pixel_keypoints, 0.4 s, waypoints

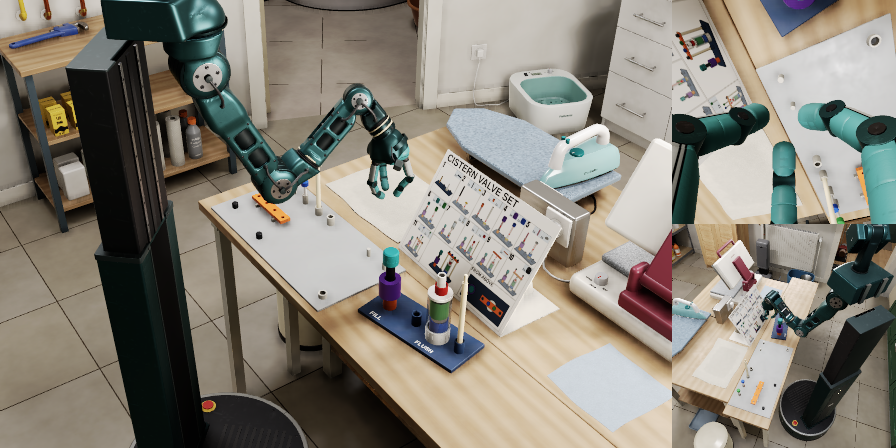R 124 -82 2086, 3 82 57, -95 -15 27, 26, tips 0 -21 152, 18 10 152, -19 11 152. Base. Camera 1431, -1 -81 -58

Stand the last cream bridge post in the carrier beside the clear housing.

R519348551527411553511411548t500500500i500500500m501499500 B500500500
